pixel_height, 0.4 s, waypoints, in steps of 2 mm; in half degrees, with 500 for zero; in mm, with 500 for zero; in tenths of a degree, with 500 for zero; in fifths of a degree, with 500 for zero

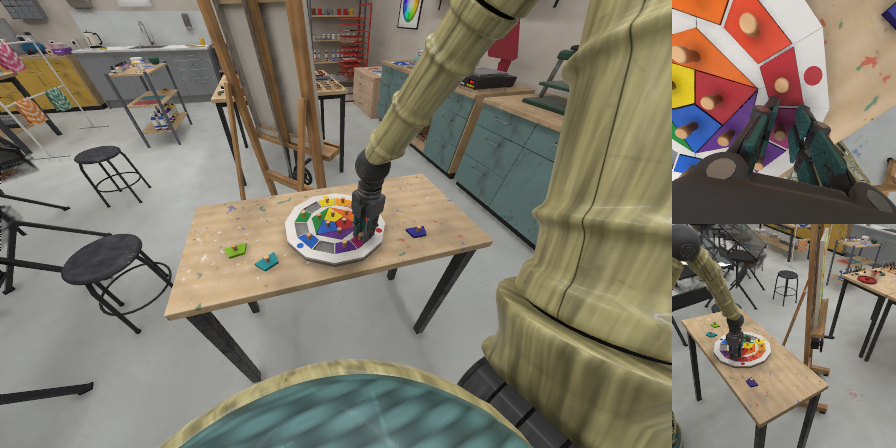R 89 501 501, -1 100 0, 71 1 -70, 24. Base. Head -21 43. Camera 1349, 0 68 73, 100 0 0

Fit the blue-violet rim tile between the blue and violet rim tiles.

R367226434499500499500 B500500500 E501500
